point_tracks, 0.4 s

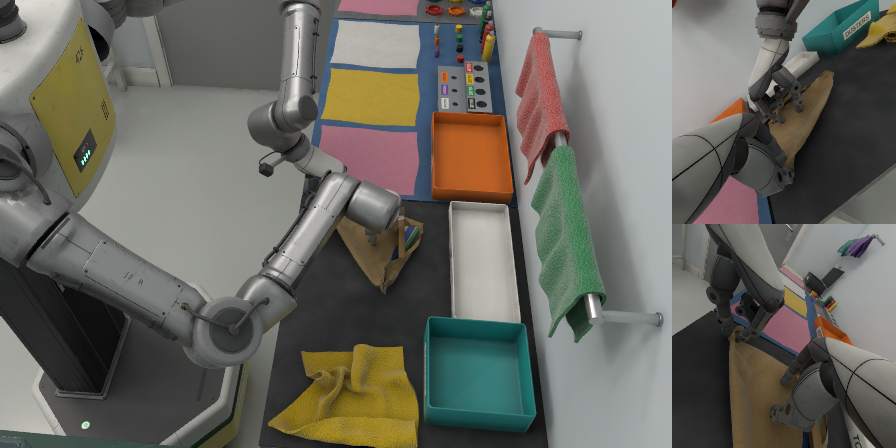R 84 14 1313, 1 62 78, 28 -75 60, 18, tips 15 27 134, 16 74 135, 7 47 80, -11 44 72. L -19 -40 1352, 2 65 76, -98 -12 13, 0, tips 18 -44 133, 18 -59 134, 7 -49 68, -11 -46 60. Base. Camera 1036, 0 -64 -77
0: (376.9, 192.3, 1.219)
1: (372.4, 236.5, 1.301)
2: (376.6, 223.0, 1.324)
3: (0.015, 0.027, 0.134)
4: (0.016, 0.074, 0.135)
5: (0.007, 0.047, 0.080)
6: (-0.011, 0.044, 0.072)
10: (324.6, 165.2, 1.260)
11: (321.9, 204.1, 1.353)
12: (330.9, 205.2, 1.351)
13: (0.018, -0.044, 0.133)
14: (0.018, -0.059, 0.134)
15: (0.007, -0.049, 0.068)
16: (-0.011, -0.046, 0.060)
base: (0.000, 0.000, 0.000)

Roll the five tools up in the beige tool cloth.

0: (376.8, 193.9, 1.223)
1: (372.3, 237.9, 1.306)
2: (376.5, 224.4, 1.328)
5: (0.006, 0.047, 0.080)
10: (324.6, 165.3, 1.261)
11: (321.8, 204.2, 1.354)
12: (331.1, 205.3, 1.351)
13: (0.018, -0.055, 0.128)
14: (0.020, -0.048, 0.129)
